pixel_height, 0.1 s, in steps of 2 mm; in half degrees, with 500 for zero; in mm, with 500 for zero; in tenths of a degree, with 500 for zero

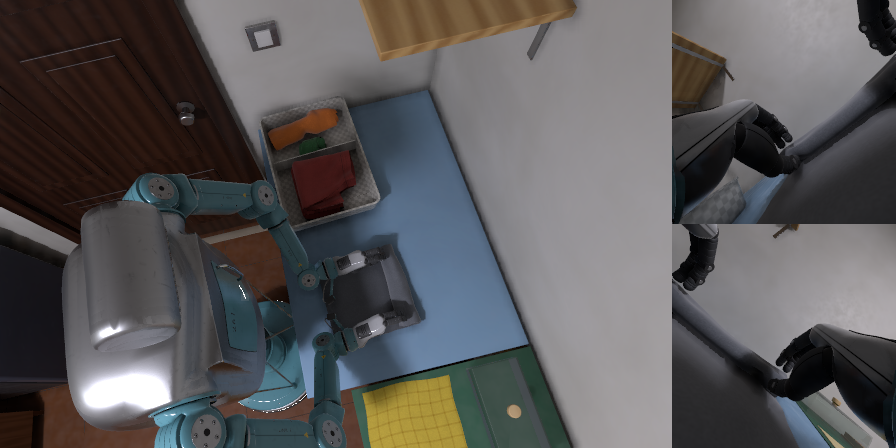R 89 1203 179, 77 59 26, 55 -81 19, 23, tips 15 28 124, 21 66 125, 4 66 125. L 41 1203 360, 77 58 27, -55 81 -19, 23, tips 15 -28 124, 21 -65 125, 4 -66 125. Base. Camera 2044, -7 93 37, 100 7 0

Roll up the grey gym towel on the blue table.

R394318421500500500501t500500500i500500500m500500500 L376259420500500500499t500500500i500500500m500500500 B500500500
